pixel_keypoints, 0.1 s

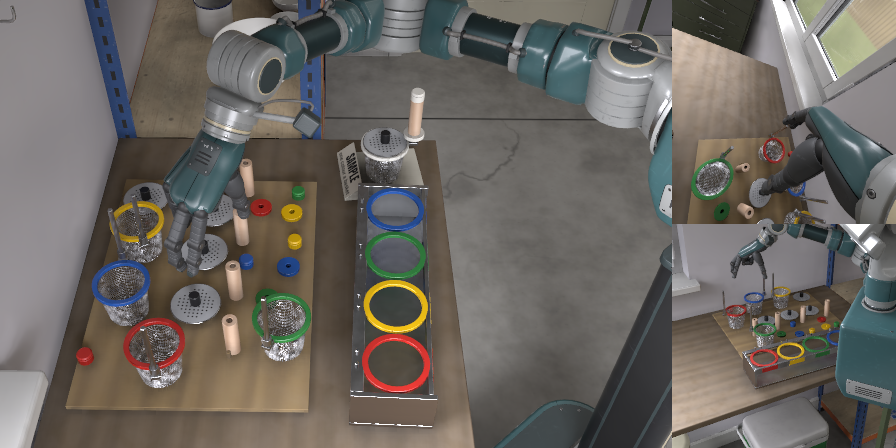R -153 17 1037, -1 69 73, -55 60 -58, 96, tips 15 -9 124, 23 103 125, 6 104 125, -10 40 66, -22 39 60. Base. Camera 1047, 1 -68 -73

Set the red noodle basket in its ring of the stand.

R338445512379505511320589511t500499500i501501500m501500500r500501500l501500499 B500500500
